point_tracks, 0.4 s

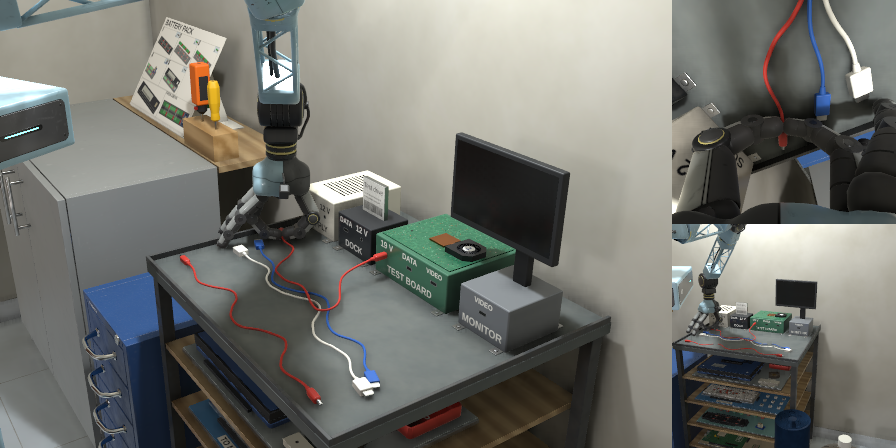R -110 28 1580, -2 91 41, -100 1 -7, 0, tips 0 -13 156, 30 116 163, 0 8 159, -30 117 163. Base. Camera 676, 0 -91 -41
0: (280.3, 181.7, 1.531)
1: (285.5, 237.0, 1.581)
2: (275.6, 237.0, 1.579)
3: (0.000, -0.013, 0.156)
4: (0.030, 0.116, 0.163)
5: (0.000, 0.008, 0.159)
6: (-0.030, 0.117, 0.163)
base: (0.000, 0.000, 0.000)

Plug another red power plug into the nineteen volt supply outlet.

0: (280.3, 159.6, 1.510)
1: (283.4, 216.0, 1.562)
2: (273.5, 215.0, 1.563)
3: (0.000, -0.006, 0.154)
4: (0.030, 0.103, 0.172)
5: (0.000, -0.003, 0.153)
6: (-0.030, 0.104, 0.172)
